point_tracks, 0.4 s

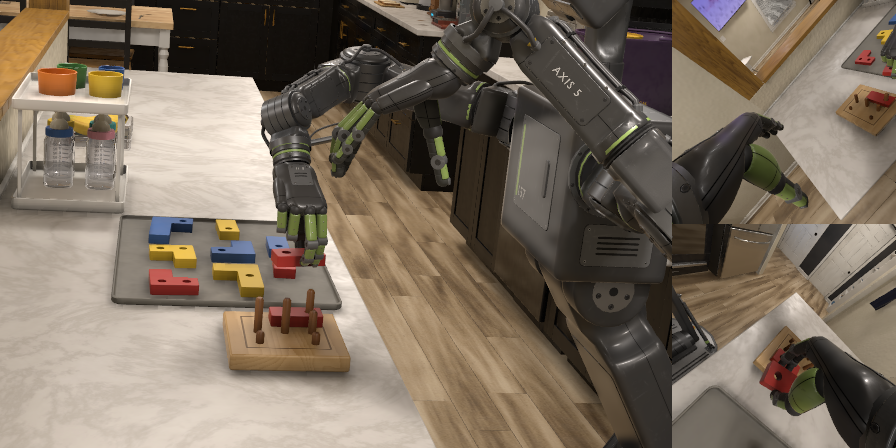R -48 45 1733, -9 95 28, 32 30 -90, 33, tips 15 24 124, 23 71 125, 7 72 125, -10 43 56, -22 42 51. L 65 -62 1290, -9 96 28, 99 12 -11, 96, tips 15 12 123, 21 -106 124, 4 -106 125, -13 -107 122, -28 -104 102. Base. Camera 1555, 9 -96 -28
0: (310.5, 177.1, 1.699)
1: (298.8, 246.6, 1.757)
2: (308.9, 257.6, 1.710)
3: (0.015, 0.024, 0.124)
4: (0.023, 0.071, 0.125)
5: (0.007, 0.072, 0.125)
6: (-0.010, 0.043, 0.056)
7: (-0.022, 0.042, 0.051)
10: (402.0, 65.5, 1.257)
11: (441.2, 175.1, 1.284)
12: (341.4, 163.2, 1.297)
13: (0.015, 0.012, 0.123)
14: (0.021, -0.106, 0.124)
15: (0.004, -0.106, 0.125)
16: (-0.013, -0.107, 0.122)
17: (-0.028, -0.104, 0.102)
base: (0.000, 0.000, 0.000)

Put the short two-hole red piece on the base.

0: (315.3, 184.0, 1.657)
1: (310.5, 257.2, 1.708)
2: (305.4, 264.5, 1.672)
3: (0.017, 0.043, 0.119)
4: (0.022, 0.061, 0.123)
5: (0.006, 0.061, 0.122)
6: (-0.011, 0.042, 0.056)
10: (402.4, 65.6, 1.256)
11: (441.7, 175.3, 1.284)
12: (341.9, 163.4, 1.296)
